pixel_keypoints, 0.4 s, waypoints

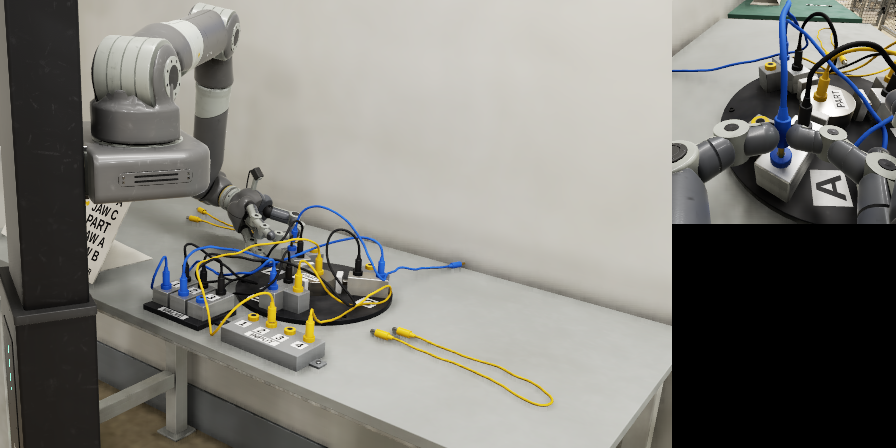R -96 25 1766, 77 44 -45, -59 23 -78, 5, tips 0 -16 159, 30 95 176, 0 12 162, -30 95 177. Base. Camera 636, 6 -95 -30

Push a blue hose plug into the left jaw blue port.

R416482501458516499453519502t500518488i500500500m500470478r500500500 B500500500
